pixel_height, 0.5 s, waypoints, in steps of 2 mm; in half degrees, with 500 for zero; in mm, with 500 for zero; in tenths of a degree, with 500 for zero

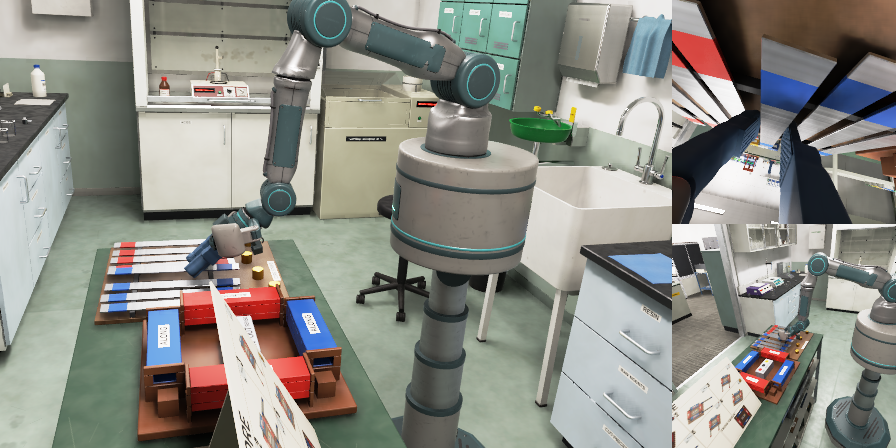R -281 569 1195, -72 67 -16, 21 0 -98, 29. Base. Camera 1492, 2 35 94, 100 -6 0

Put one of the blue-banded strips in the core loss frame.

R192258474500500500471
